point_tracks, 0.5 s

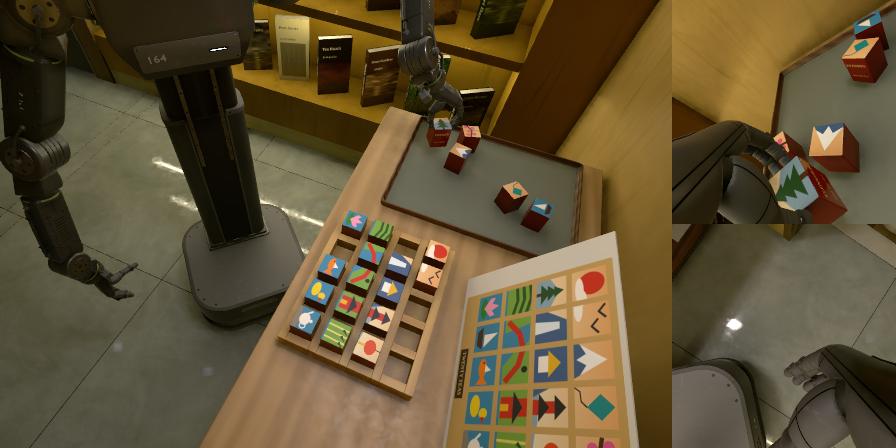R -596 165 1155, 45 -14 88, -29 91 29, 81, tips 13 -10 103, 18 89 104, 3 90 105, -11 90 102, -24 88 86. L 267 -253 995, -4 58 81, -99 6 -10, 39, tips 13 -13 104, 20 -65 105, 5 -65 105, -8 -33 52, -17 -33 47. Base. Camera 1608, 4 -58 -81
0: (90.3, 291.2, 1.049)
1: (133.7, 264.2, 1.140)
2: (128.8, 294.0, 1.169)
3: (0.013, -0.010, 0.103)
4: (0.018, 0.089, 0.104)
5: (0.003, 0.090, 0.105)
6: (-0.011, 0.090, 0.102)
7: (-0.024, 0.088, 0.086)
10: (454.8, 80.9, 0.897)
11: (429.6, 123.0, 0.992)
12: (452.3, 122.2, 0.998)
13: (0.013, -0.013, 0.104)
14: (0.020, -0.065, 0.105)
15: (0.005, -0.065, 0.105)
16: (-0.008, -0.033, 0.052)
17: (-0.017, -0.033, 0.047)
base: (0.000, 0.000, 0.000)

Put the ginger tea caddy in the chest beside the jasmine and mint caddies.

0: (90.2, 291.2, 1.049)
1: (133.6, 264.2, 1.140)
2: (128.7, 294.0, 1.170)
10: (450.9, 101.0, 0.801)
11: (427.1, 140.6, 0.905)
12: (444.3, 149.3, 0.891)
13: (0.014, -0.031, 0.101)
14: (0.019, -0.055, 0.104)
15: (0.005, -0.055, 0.103)
16: (-0.008, -0.033, 0.049)
17: (-0.017, -0.033, 0.044)
